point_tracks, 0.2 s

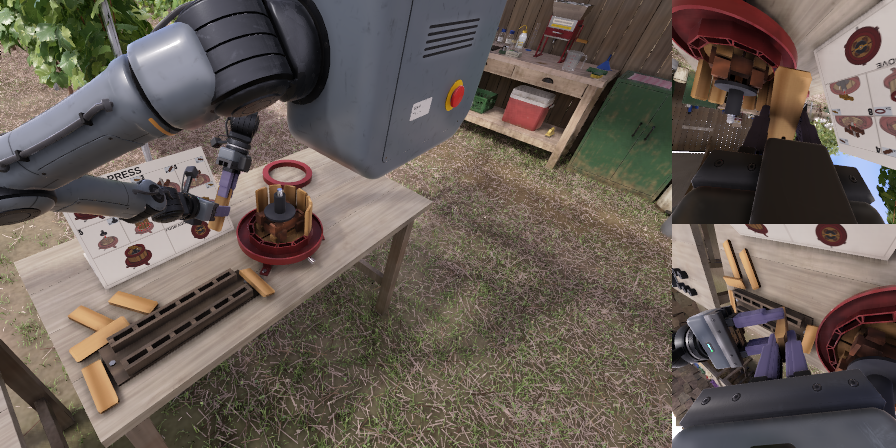R -319 -89 997, -29 95 9, 27 -1 96, 12. L -338 -45 996, 27 0 96, -92 -31 25, 39. Base. Camera 1610, 8 -77 -63
0: (235.6, 151.6, 0.986)
1: (221.2, 191.5, 0.982)
2: (227.6, 192.4, 1.012)
10: (189.6, 205.7, 0.880)
11: (209.3, 204.4, 1.003)
12: (226.2, 210.5, 0.988)
base: (0.000, 0.000, 0.000)

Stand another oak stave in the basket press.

0: (235.6, 151.6, 0.986)
1: (222.4, 191.7, 0.987)
2: (226.4, 192.2, 1.006)
10: (189.6, 205.7, 0.880)
11: (206.0, 203.4, 1.006)
12: (229.6, 211.9, 0.985)
